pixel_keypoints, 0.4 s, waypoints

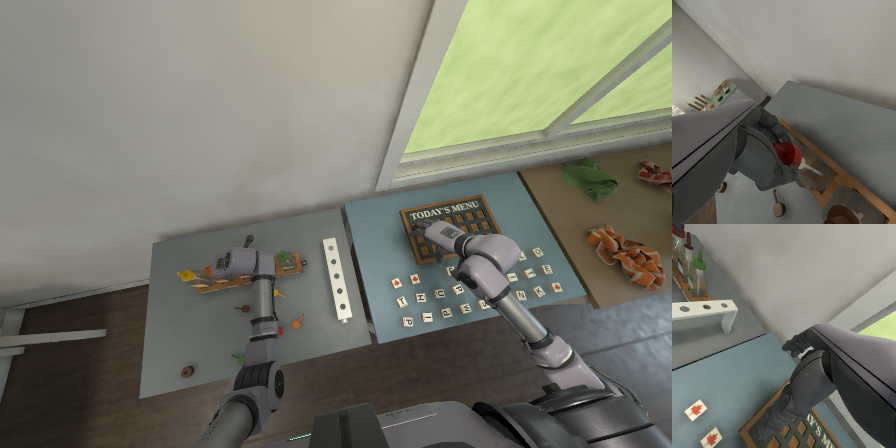R 285 69 722, 0 36 93, -60 -75 29, 96, tips 15 -12 123, 26 105 124, 5 106 125, -16 106 122, -40 102 103. L -372 150 838, 1 37 93, 99 11 -5, 30, tips 15 -24 124, 22 -68 125, 5 -69 125, -12 -41 58, -27 -38 53. Base. Camera 1789, 0 -36 -93

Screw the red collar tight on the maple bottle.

R605513500601553500576510500t500500500i500500500r500500500 L384549501400565496397553507t502474492i499514496m500512496r500499499l500499499 B500500500
